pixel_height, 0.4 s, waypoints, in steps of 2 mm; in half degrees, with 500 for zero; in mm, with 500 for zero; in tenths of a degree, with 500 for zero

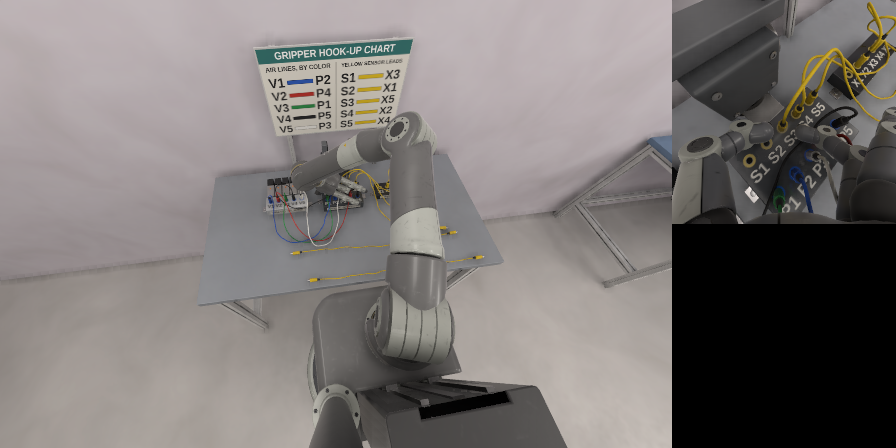R 17 836 715, 46 73 51, 77 -4 -64, 26, tips 0 -25 158, 30 125 157, 0 24 160, -30 125 157. Base. Camera 1762, 0 86 52, 100 0 0

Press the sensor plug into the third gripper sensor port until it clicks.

R333179492500501500499t500500500i500500500m500499500r500500500 B500500500
